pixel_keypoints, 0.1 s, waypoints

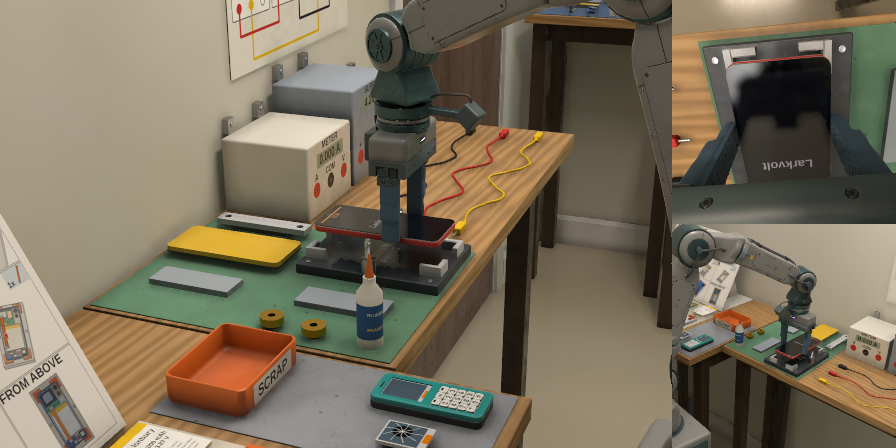R 83 -4 1282, 2 93 37, -41 35 -85, 75. Base. Camera 539, -2 -93 -37

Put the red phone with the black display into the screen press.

R566372504578492501554528508 B501500500
